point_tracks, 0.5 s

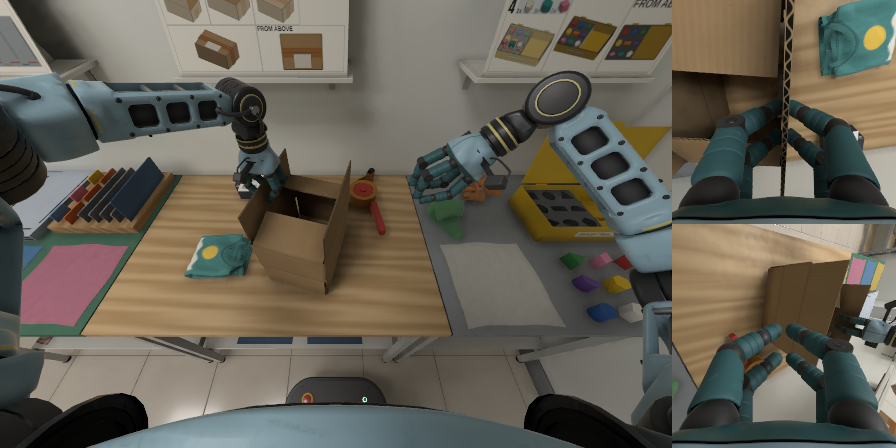R 172 -70 459, -64 48 60, -77 -40 -50, 3, tips 19 -9 131, 19 9 131, -19 10 131, -19 -10 131. L -169 -79 575, 0 62 79, -97 -18 14, 0, tips 19 7 130, 19 -7 131, -19 -7 130, -19 7 131. Base. Head 0 52. Camera 638, 0 -62 -79
0: (479.8, 148.6, 0.387)
1: (422.5, 191.0, 0.465)
2: (416.0, 185.8, 0.454)
3: (0.019, -0.009, 0.131)
4: (0.019, 0.009, 0.131)
5: (-0.019, 0.010, 0.131)
6: (-0.019, -0.010, 0.131)
10: (255.4, 150.8, 0.480)
11: (264.8, 191.2, 0.576)
12: (272.1, 192.4, 0.573)
13: (0.019, 0.007, 0.130)
14: (0.019, -0.007, 0.131)
15: (-0.019, -0.007, 0.130)
16: (-0.019, 0.007, 0.131)
base: (0.000, 0.000, 0.000)
head: (0.001, 0.900)

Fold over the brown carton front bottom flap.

0: (479.9, 148.7, 0.387)
1: (422.6, 191.0, 0.465)
2: (416.1, 185.8, 0.454)
4: (0.019, 0.010, 0.131)
10: (250.7, 152.5, 0.477)
11: (260.6, 193.4, 0.571)
12: (268.5, 193.6, 0.571)
13: (0.019, -0.003, 0.125)
14: (0.019, 0.011, 0.121)
15: (-0.019, 0.010, 0.121)
16: (-0.019, -0.013, 0.120)
